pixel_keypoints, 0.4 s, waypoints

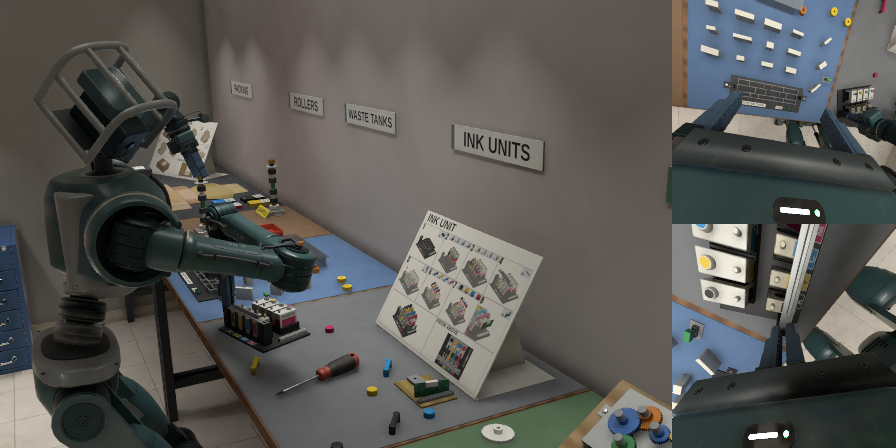R -259 183 1741, 3 96 26, -39 25 -89, 7. L -379 -141 2013, 40 89 23, 37 8 -93, 110. Base. Camera 703, -4 -96 -27

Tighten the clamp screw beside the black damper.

R389541500396608502388615498 L345364500 B500500500
